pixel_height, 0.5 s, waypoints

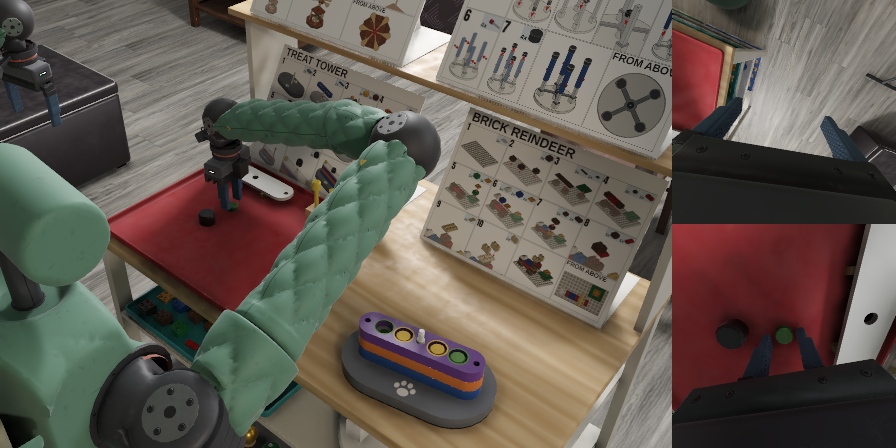R -230 956 1340, 0 100 0, 49 0 87, 35. L -640 763 1385, 0 100 0, -86 0 52, 110. Camera 989, 1 61 79, 100 -1 0

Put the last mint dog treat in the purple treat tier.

R231200027500500500484 L035112226500500500500
